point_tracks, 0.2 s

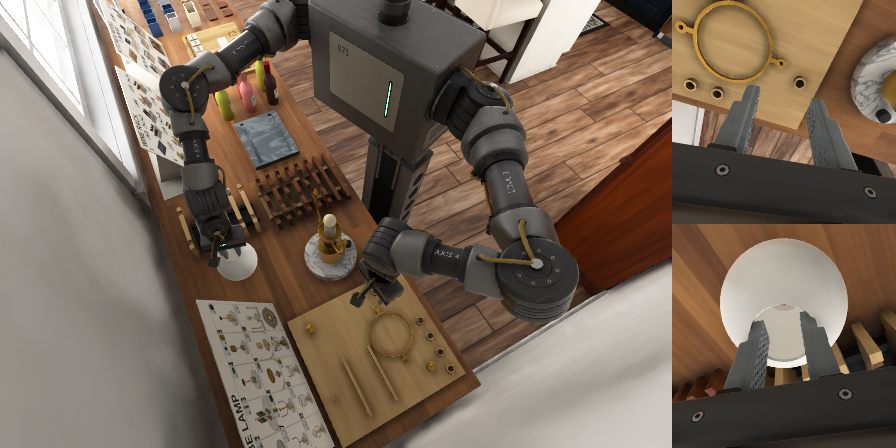R -306 87 1046, 0 49 87, -98 18 -11, 28. L 101 171 895, 0 49 87, -57 -72 40, 41. Base. Camera 1079, 0 -49 -87
0: (220.1, 233.7, 0.941)
1: (239.7, 250.8, 1.049)
2: (223.2, 253.9, 1.044)
10: (380.4, 273.7, 0.790)
11: (367.6, 281.3, 0.907)
12: (382.4, 300.6, 0.882)
base: (0.000, 0.000, 0.000)

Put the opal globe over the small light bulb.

0: (220.1, 233.7, 0.942)
1: (241.4, 250.5, 1.050)
2: (221.5, 254.3, 1.043)
10: (380.2, 273.7, 0.790)
11: (367.5, 281.4, 0.907)
12: (382.3, 300.7, 0.882)
